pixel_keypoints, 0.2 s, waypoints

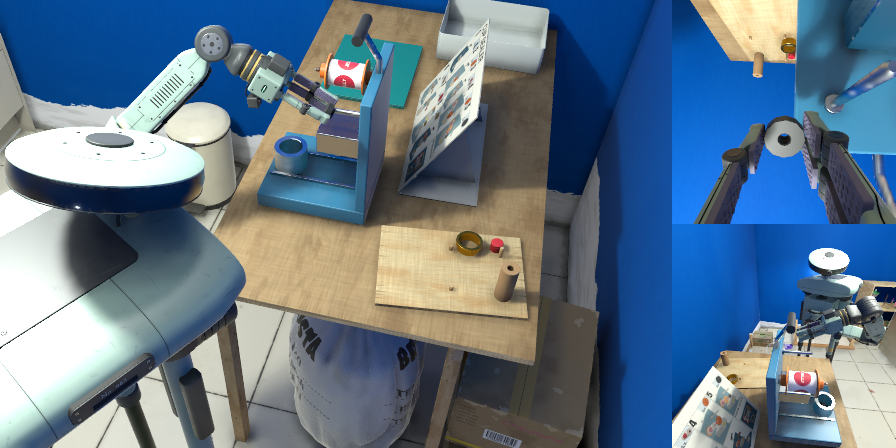R -26 -230 1412, 85 49 19, 23 -67 70, 36. Base. Camera 1196, 2 -69 -72

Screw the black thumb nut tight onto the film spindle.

R417264535469306525473295526 B500500500
